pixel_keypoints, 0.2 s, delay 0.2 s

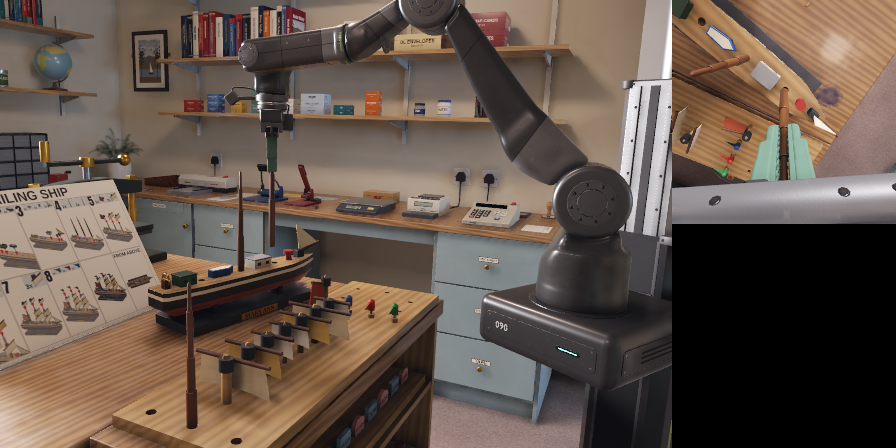R -140 -127 1222, -2 98 17, -9 -18 98, 7. Base. Camera 403, 3 -98 -18

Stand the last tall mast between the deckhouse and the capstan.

R436335502435418506436417500 B500500500
